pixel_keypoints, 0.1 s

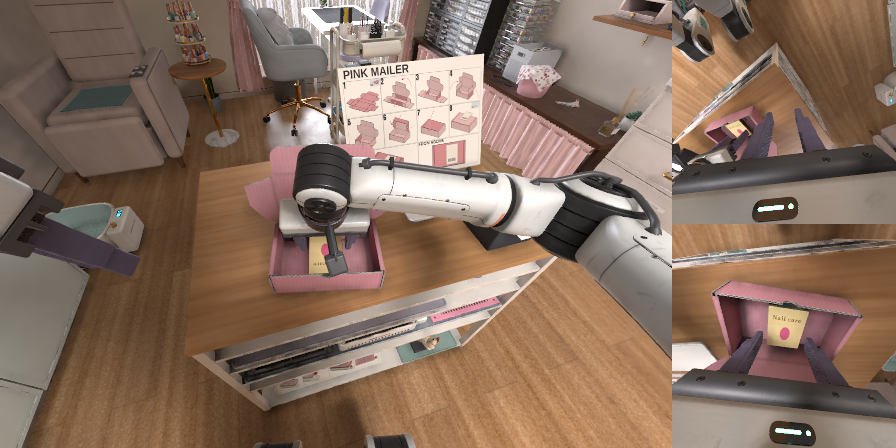R -21 39 540, -2 34 94, -100 4 -4, 78. L -273 43 319, 7 41 91, -98 -15 14, 40. Base. Head -3 48. Camera 1200, 0 -67 -74

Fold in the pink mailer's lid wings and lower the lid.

R488480457513515467464517466 L125452412236528443281541442
